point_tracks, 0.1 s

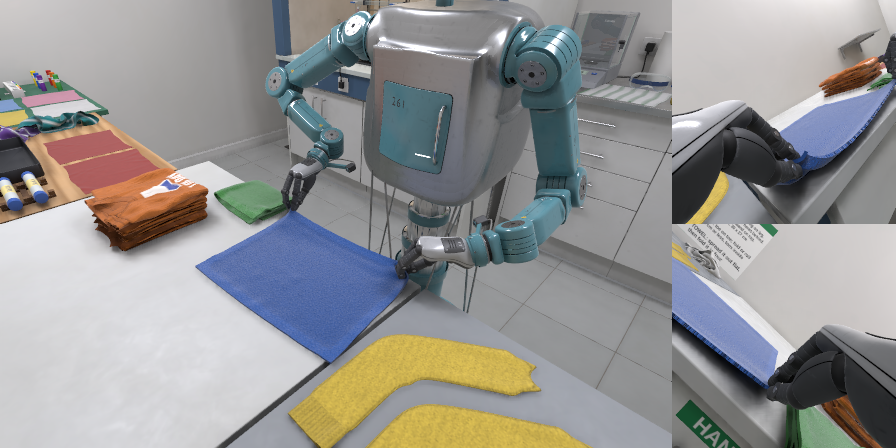R -113 -49 1017, -31 95 9, -51 -9 -86, 0, tips 16 39 125, 22 50 126, 4 50 125. L 137 93 793, -59 55 60, 80 32 50, 0, tips 16 -36 126, 22 -50 126, 4 -47 125. Base. Camera 1364, 0 -84 -54
0: (306.3, 160.6, 1.006)
1: (294.6, 204.8, 1.025)
2: (290.0, 203.8, 1.008)
3: (0.016, 0.039, 0.125)
4: (0.022, 0.050, 0.126)
5: (0.004, 0.050, 0.125)
10: (446.1, 237.9, 0.721)
11: (405.2, 269.6, 0.798)
12: (398.2, 267.1, 0.788)
13: (0.016, -0.036, 0.126)
14: (0.022, -0.050, 0.126)
15: (0.004, -0.047, 0.125)
base: (0.000, 0.000, 0.000)

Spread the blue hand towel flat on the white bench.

0: (310.2, 161.6, 1.017)
1: (298.8, 205.3, 1.037)
2: (294.3, 204.4, 1.020)
3: (0.016, 0.052, 0.121)
4: (0.020, 0.041, 0.123)
5: (0.004, 0.048, 0.124)
10: (449.6, 238.0, 0.732)
11: (409.3, 269.2, 0.810)
12: (402.4, 266.8, 0.800)
13: (0.017, -0.052, 0.120)
14: (0.020, -0.040, 0.122)
15: (0.004, -0.044, 0.124)
base: (0.000, 0.000, 0.001)
